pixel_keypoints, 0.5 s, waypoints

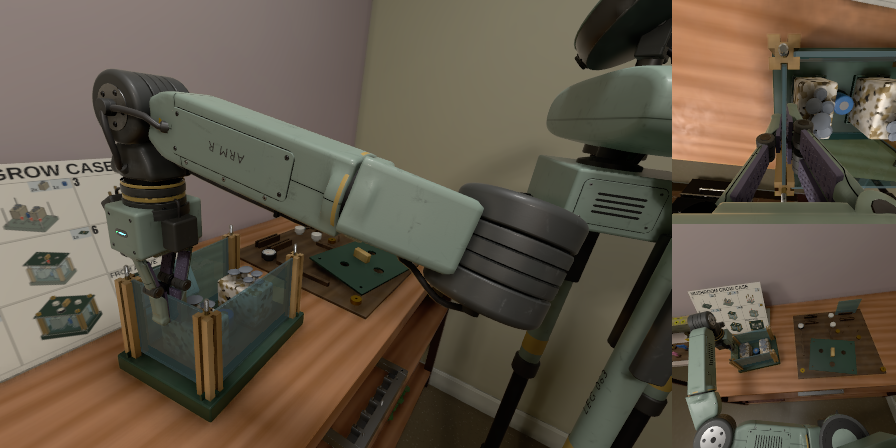R -221 110 407, -11 93 35, 42 -27 87, 3. Base. Camera 395, 11 -93 -34

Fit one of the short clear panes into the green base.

R322500503318639486343617518 B500500500
